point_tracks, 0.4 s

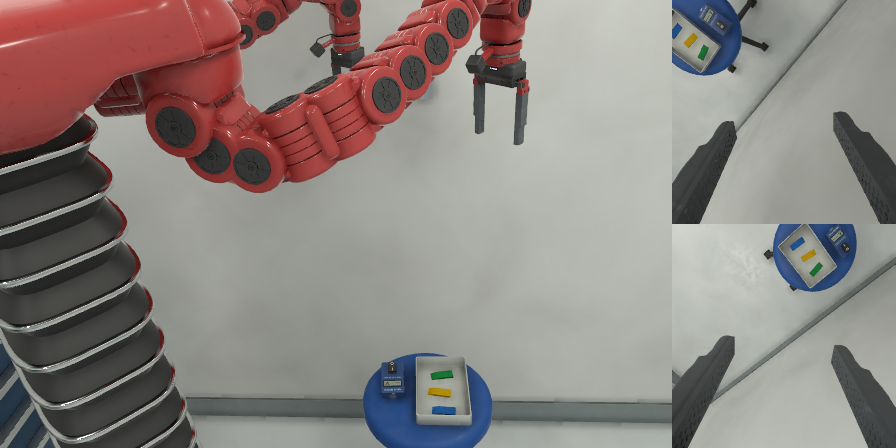R 310 -175 1116, 10 86 50, -62 -34 71, 80. L 39 -293 1438, 10 86 50, -62 -34 71, 80. Camera 1705, -10 -86 -50
0: (499.9, 69.0, 1.056)
1: (519.7, 137.5, 1.081)
2: (476.8, 125.6, 1.152)
10: (346.5, 54.8, 1.378)
11: (338.3, 100.0, 1.473)
12: (364.3, 107.9, 1.403)

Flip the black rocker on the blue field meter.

0: (499.2, 97.2, 1.082)
1: (518.5, 163.5, 1.107)
2: (476.6, 150.2, 1.177)
10: (348.7, 76.6, 1.405)
11: (340.4, 119.7, 1.500)
12: (366.1, 128.3, 1.429)
